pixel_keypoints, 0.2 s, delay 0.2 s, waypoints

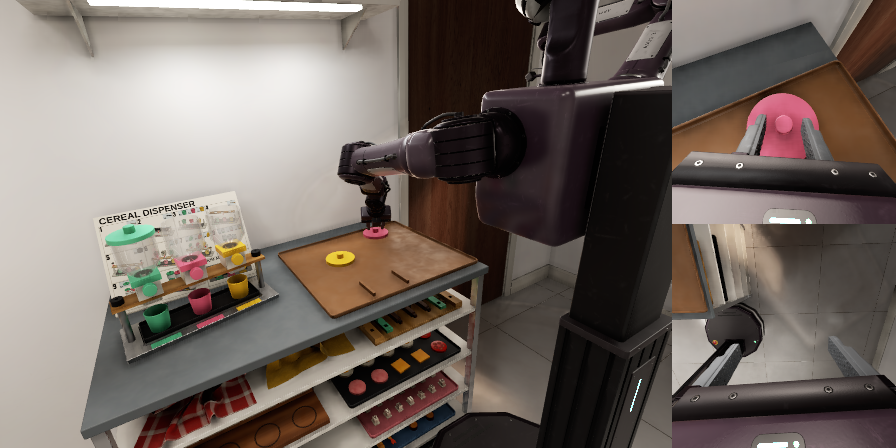R 704 -338 1114, 8 93 36, 85 -25 46, 110. L 159 9 1356, 9 48 87, 100 -5 -7, 44. Base. Camera 1355, -8 -93 -36

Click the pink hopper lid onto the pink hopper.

R716288500699350500721343500 L539482503546504502530506502 B500500500
